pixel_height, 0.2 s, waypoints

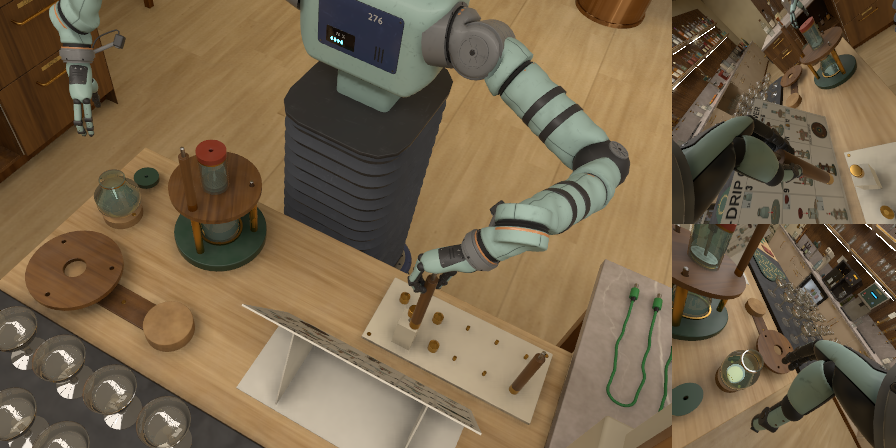R -447 882 937, 0 100 0, 3 0 -100, 75, tips 13 -4 104, 18 83 106, 3 83 105. L 223 822 519, 1 100 0, 100 -1 3, 13, tips 14 -25 105, 18 -51 105, 4 -51 105. Base. Camera 1115, 6 79 61, 100 -8 0

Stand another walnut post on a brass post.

R092116232500500500501t500500500m500500500 L375254311500501501487t500486496i500506498m500505498 B500500500
